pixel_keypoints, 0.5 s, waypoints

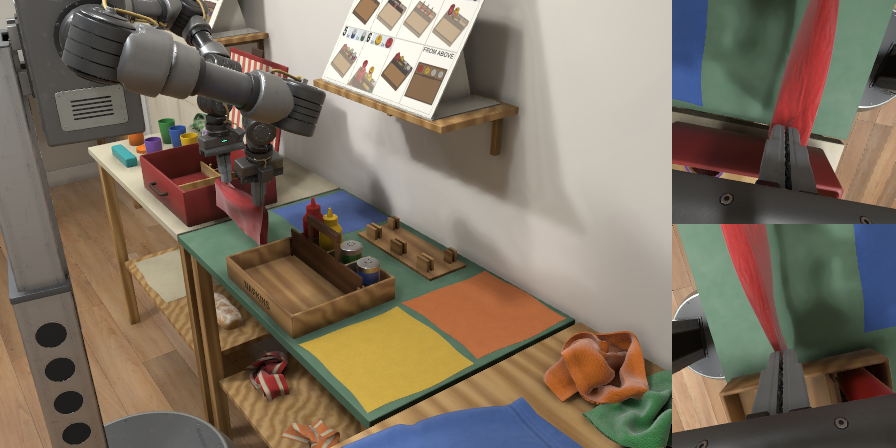R -193 -60 1706, -7 81 59, 84 -26 47, 2. L -297 -126 1850, 8 92 37, -84 26 -47, 2. Base. Camera 842, -3 -90 -44

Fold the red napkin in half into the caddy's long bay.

R421370487417435488423433486 L382337488385404489391402487 B500500500
